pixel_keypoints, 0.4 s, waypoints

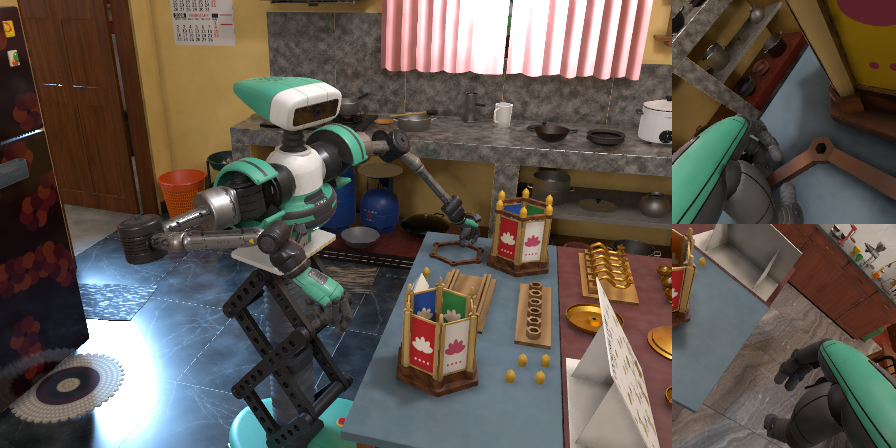R -17 211 1261, 1 92 40, 95 11 -28, 34, tips 15 22 124, 24 71 125, 6 72 125, -10 40 66, -21 39 60. L 518 86 2330, 3 92 39, -74 28 -61, 15, tips 17 -26 106, 17 -68 108, 6 -44 74, -10 -40 66, -22 -39 59. Base. Camera 1031, -2 -92 -40

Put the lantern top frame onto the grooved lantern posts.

R490573499477644500504651499t500500500i500500500r500500500l500500499 L633493501627537500634532503t500501500i500500500m501500500r500500500l500501501 B500500500
